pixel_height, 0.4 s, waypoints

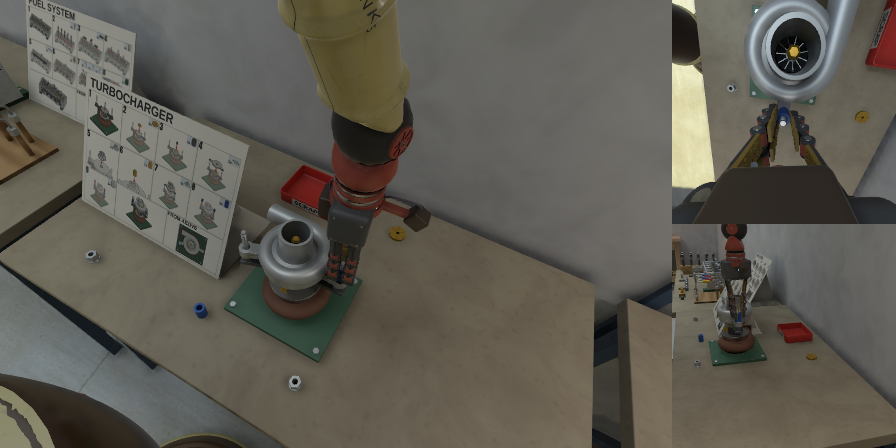R 56 481 300, 0 100 0, 29 -1 96, 18. Base. Camera 672, 7 78 63, 100 -9 0

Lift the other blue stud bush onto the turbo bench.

R350246257500500500482 B500500500
